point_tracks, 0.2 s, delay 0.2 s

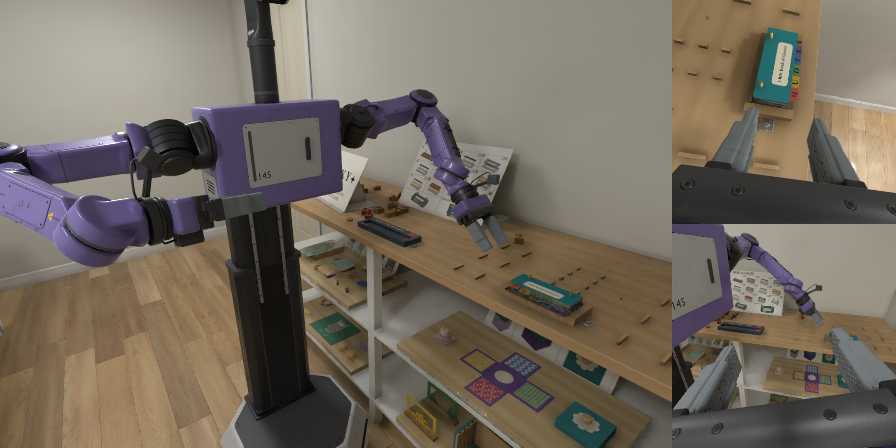R -158 -34 619, 73 -21 66, 67 0 -74, 94. L 393 46 928, 41 86 -29, -83 23 -51, 52. Base. Camera 505, -5 -93 -35
0: (166.3, 216.6, 0.540)
1: (224.6, 203.6, 0.661)
2: (257.8, 201.0, 0.576)
10: (467.6, 200.9, 0.963)
11: (483.5, 245.3, 0.909)
12: (501.3, 238.0, 0.946)
base: (0.000, 0.000, 0.000)

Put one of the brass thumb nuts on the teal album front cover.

0: (166.1, 215.9, 0.541)
1: (224.4, 203.2, 0.662)
2: (257.3, 200.4, 0.578)
10: (467.2, 200.6, 0.964)
11: (483.1, 244.8, 0.910)
12: (500.9, 237.5, 0.947)
base: (-0.087, 0.000, 0.002)
